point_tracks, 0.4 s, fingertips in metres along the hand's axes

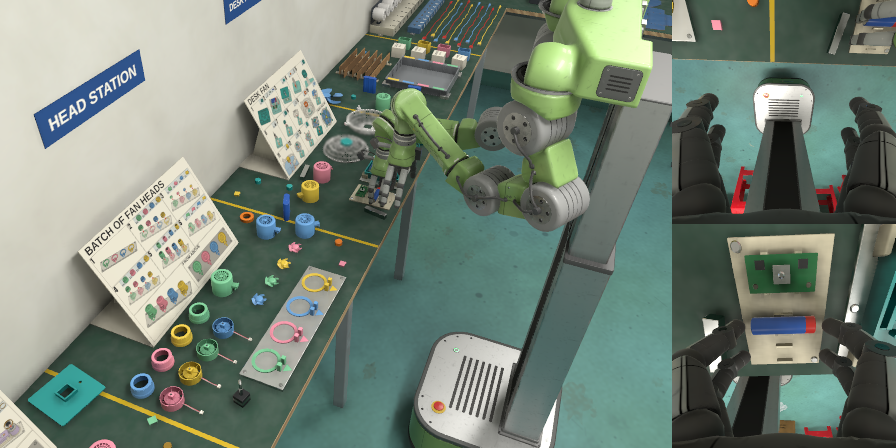R 147 -98 1954, -3 77 64, 38 -58 72, 77, tips 19 -46 147, 18 46 147, -18 47 147, -18 -46 147. L 174 -102 1671, -3 77 64, 37 -59 72, 126, tips 18 74 147, 18 -74 147, -18 -74 147, -18 74 147. Base. Camera 1197, 3 -77 -64
0: (383.6, 161.4, 1.877)
1: (375.6, 200.8, 1.920)
2: (385.5, 184.4, 1.989)
3 thumb: (0.019, -0.046, 0.147)
4 index: (0.018, 0.046, 0.147)
5 middle: (-0.018, 0.047, 0.147)
6 ring: (-0.018, -0.046, 0.147)
10: (402.3, 148.9, 1.594)
11: (405.8, 171.9, 1.723)
12: (390.0, 200.7, 1.618)
13 thumb: (0.018, 0.074, 0.147)
14 index: (0.018, -0.074, 0.147)
15 middle: (-0.018, -0.074, 0.147)
16 ring: (-0.018, 0.074, 0.147)
base: (0.000, 0.000, 0.000)

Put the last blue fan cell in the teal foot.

0: (383.5, 161.4, 1.877)
1: (376.2, 199.6, 1.925)
2: (384.7, 185.5, 1.984)
3 thumb: (0.018, -0.037, 0.146)
4 index: (0.018, 0.035, 0.146)
5 middle: (-0.018, 0.035, 0.146)
6 ring: (-0.018, -0.035, 0.146)
10: (402.2, 148.9, 1.594)
11: (405.6, 171.9, 1.723)
12: (389.8, 200.7, 1.618)
